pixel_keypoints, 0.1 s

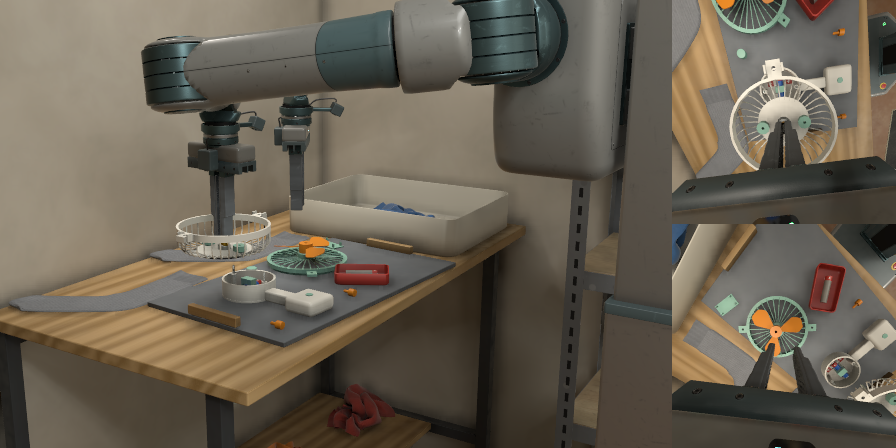R -81 -46 1852, 0 97 24, -4 24 -97, 34. L -208 15 1628, 0 97 24, 80 15 -59, 5. Base. Camera 569, 0 -97 -25

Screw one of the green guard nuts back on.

R461381502462461502461469502 L405413524409507525402505523 B500500500
